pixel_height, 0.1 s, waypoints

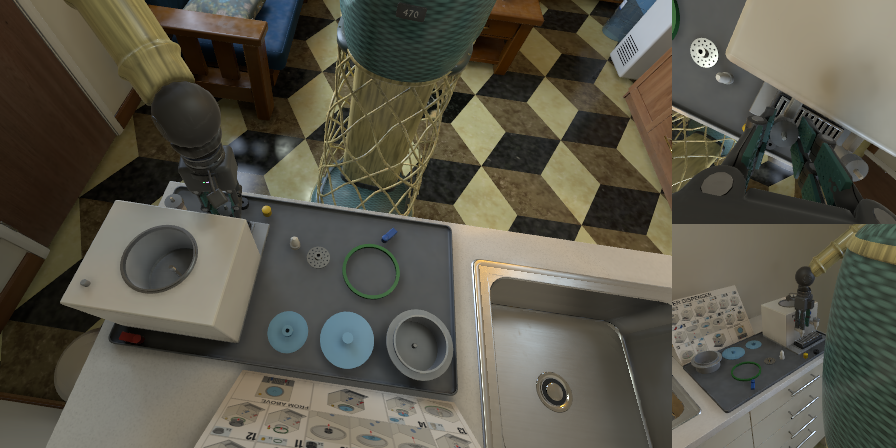R -188 565 329, -1 100 -4, -100 -1 -9, 31. Base. Camera 708, 5 88 46, 100 -6 0

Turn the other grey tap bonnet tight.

R225206142500595496497 B500500500
